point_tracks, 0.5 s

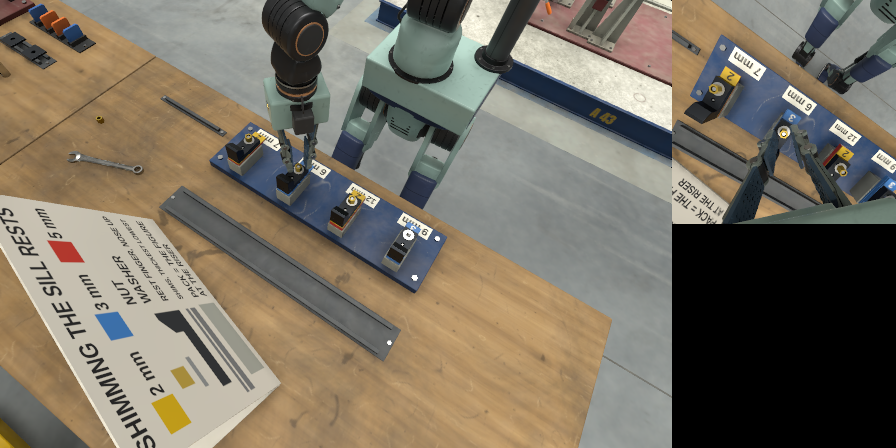R -75 -128 719, -8 47 88, 96 -22 20, 24. Base. Camera 689, 8 -46 -88
0: (296.4, 114.4, 0.614)
1: (286.5, 160.7, 0.715)
2: (308.3, 156.7, 0.724)
base: (0.000, 0.000, 0.000)

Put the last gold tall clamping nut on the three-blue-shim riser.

0: (296.4, 88.9, 0.566)
1: (285.8, 142.4, 0.667)
2: (309.1, 138.2, 0.676)
